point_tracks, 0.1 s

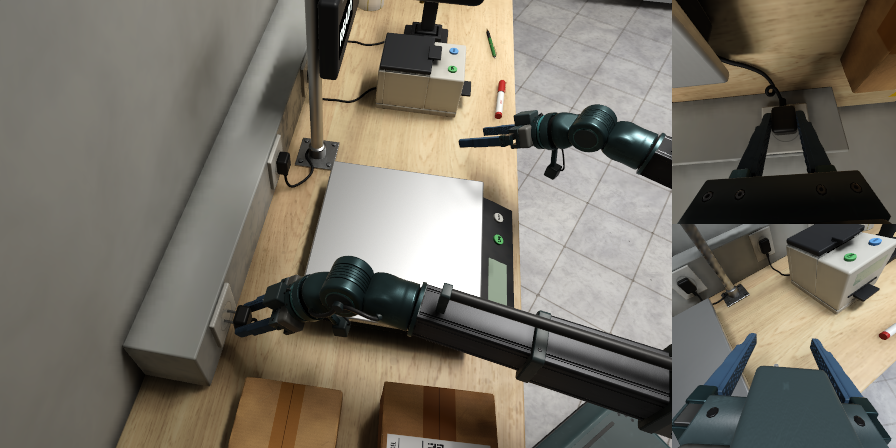R 299 -184 1100, -65 -6 76, 72 -37 59, 80. L -151 161 882, -70 31 64, -18 79 -59, 35. Camera 887, 1 -59 -81
0: (529.3, 132.1, 1.009)
1: (462.8, 142.7, 1.071)
2: (489.3, 129.7, 1.129)
10: (291.8, 303.1, 0.805)
11: (241.0, 333.0, 0.866)
12: (250.3, 303.9, 0.898)

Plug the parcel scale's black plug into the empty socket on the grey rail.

0: (529.3, 132.1, 1.009)
1: (462.8, 142.7, 1.070)
2: (489.3, 129.7, 1.129)
10: (288.4, 302.8, 0.804)
11: (240.6, 323.5, 0.874)
12: (243.9, 312.9, 0.886)
